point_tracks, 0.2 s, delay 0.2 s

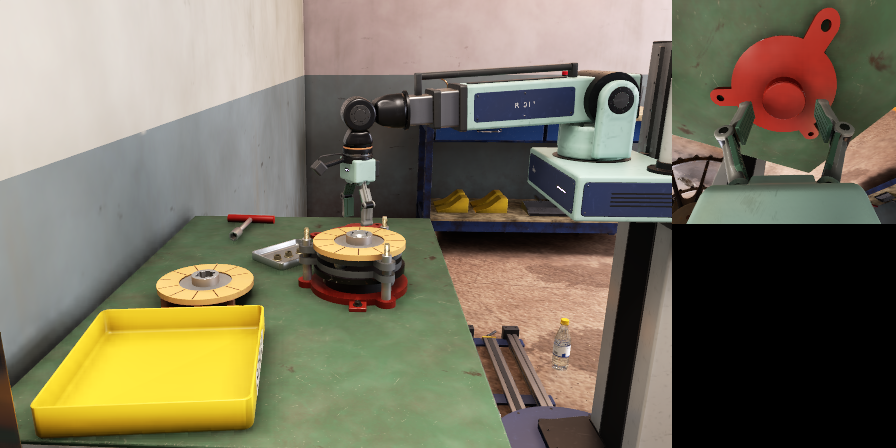R 47 -15 1294, 0 96 28, -45 -25 86, 73. Base. Camera 401, 0 -96 -28
0: (356.5, 163.0, 1.260)
1: (366.5, 221.5, 1.254)
2: (346.3, 211.4, 1.333)
base: (0.000, 0.000, 0.000)

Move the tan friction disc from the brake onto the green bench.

0: (357.2, 124.0, 1.193)
1: (367.7, 185.6, 1.187)
2: (346.4, 177.3, 1.266)
